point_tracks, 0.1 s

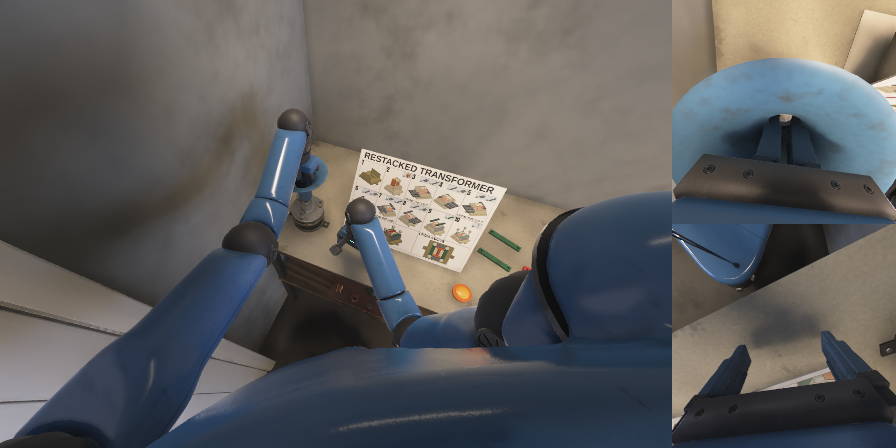R 62 92 838, 0 54 84, -81 -49 32, 94. L -101 -118 805, 0 55 84, 91 34 -22, 14. Base. Head -17 57. Camera 798, 0 -54 -84
0: (356.4, 232.3, 0.737)
1: (368.5, 260.3, 0.820)
2: (339.6, 242.0, 0.856)
10: (298.4, 156.7, 0.704)
11: (307.9, 187.3, 0.801)
12: (298.3, 184.0, 0.809)
base: (0.000, 0.000, 0.000)
head: (-0.301, 0.999)

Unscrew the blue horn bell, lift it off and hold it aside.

0: (356.4, 232.4, 0.737)
1: (368.5, 260.3, 0.820)
2: (339.7, 242.0, 0.856)
10: (298.3, 156.5, 0.704)
11: (308.4, 187.4, 0.800)
12: (297.7, 183.7, 0.809)
